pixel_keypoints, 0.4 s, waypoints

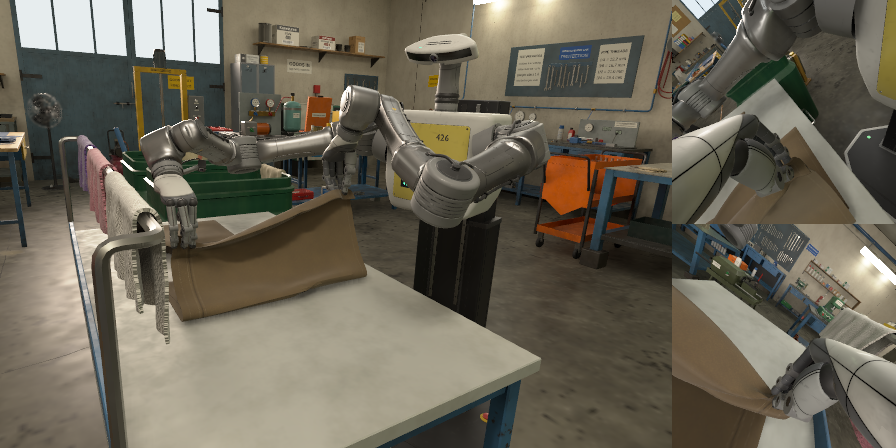R -316 37 938, 4 99 12, 51 8 -86, 0, tips 17 41 134, 25 55 136, 9 54 135, -11 51 132. L 19 -88 1153, 4 99 14, 53 9 -84, 0, tips 18 -48 132, 23 -63 135, 6 -62 135, -11 -57 132. Base. Camera 1236, 4 -96 -26

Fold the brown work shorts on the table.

R343450536348531530350532531t505539480i494476488m497489494r500501500 L492395550496460546493460545t503471485i498520492m499510495r500500500 B500500500
